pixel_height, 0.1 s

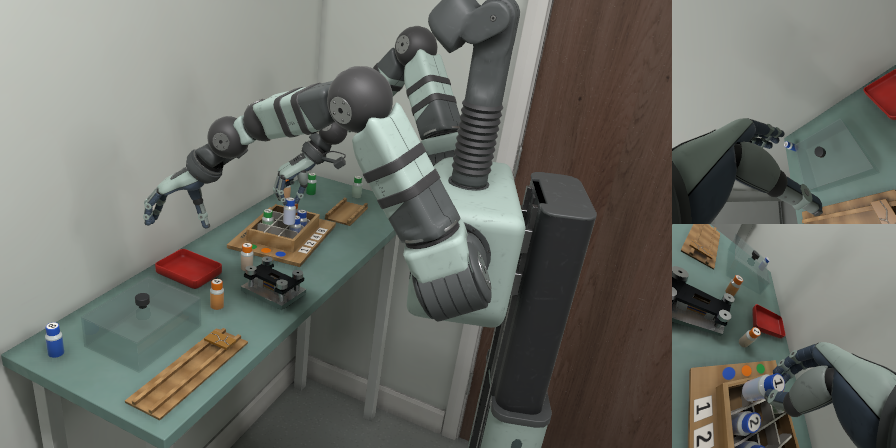R -61 681 1475, -2 100 -2, -96 -3 -29, 16, tips 13 25 104, 20 54 105, 5 53 105, -9 36 46. L -246 554 1079, 0 100 0, 99 0 -15, 81, tips 13 10 103, 18 -89 104, 3 -89 105, -11 -90 102. Base. Camera 825, 3 45 89, 100 -8 0

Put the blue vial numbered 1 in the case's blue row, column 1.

R289203133503497500485t501518494i499492497m500491496r500500500 L179219271
